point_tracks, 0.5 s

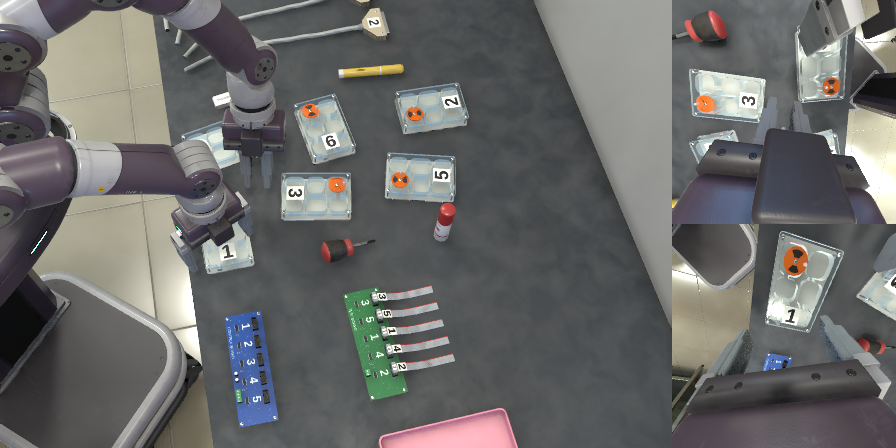R -188 32 1271, 2 47 88, 80 -54 27, 94. L -129 -77 1320, -1 73 68, -100 -3 2, 21. Camera 2027, 1 -45 -89
0: (204.6, 206.1, 1.165)
1: (186.5, 262.7, 1.255)
2: (246.4, 223.6, 1.286)
10: (252.7, 116.8, 1.238)
11: (244.4, 176.2, 1.320)
12: (269.4, 176.9, 1.320)

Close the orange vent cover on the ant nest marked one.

0: (214.5, 225.6, 1.162)
1: (184.9, 257.2, 1.268)
2: (252.2, 232.0, 1.288)
10: (228.6, 127.2, 1.242)
11: (217.0, 188.3, 1.316)
12: (241.5, 192.0, 1.313)
